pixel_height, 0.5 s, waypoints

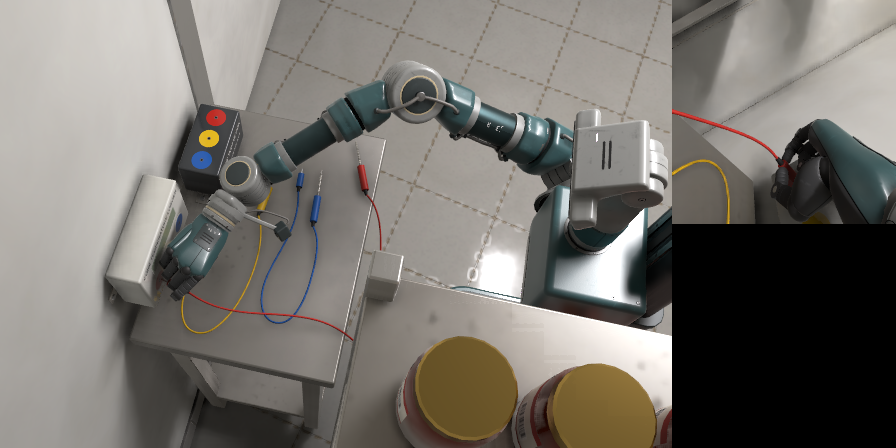R -237 1119 374, -56 72 -40, -18 -58 -79, 0, tips 19 36 106, 19 57 108, 6 45 63, -10 44 56, -22 42 51. Base. Camera 1211, 3 91 41, 100 -3 0

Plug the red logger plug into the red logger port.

R185278115500500500499t500509495i502490494m500500499r500500500l500499500 B500500500
